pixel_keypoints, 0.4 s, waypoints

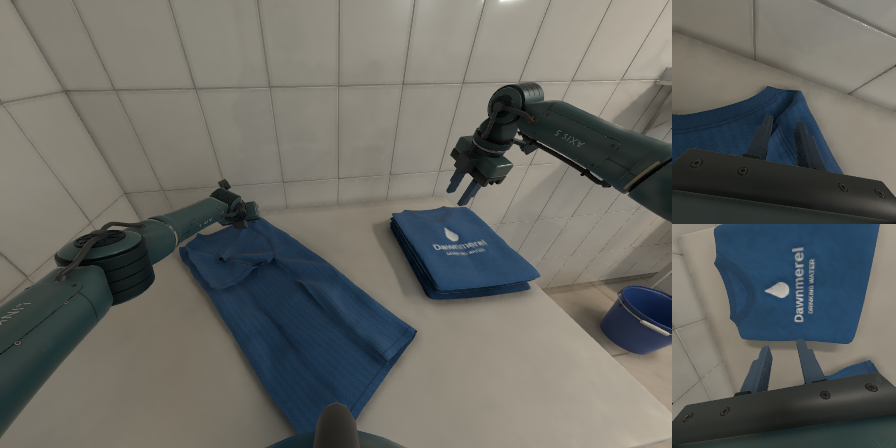R 288 -70 568, -8 64 76, 30 74 -60, 34. L -297 -11 804, -10 20 97, 97 -19 14, 30. Base. Head 0 36. Camera 1302, 0 -81 -59

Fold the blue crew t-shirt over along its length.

R648388500 L390424316413466326395475313 B500500500 E501500
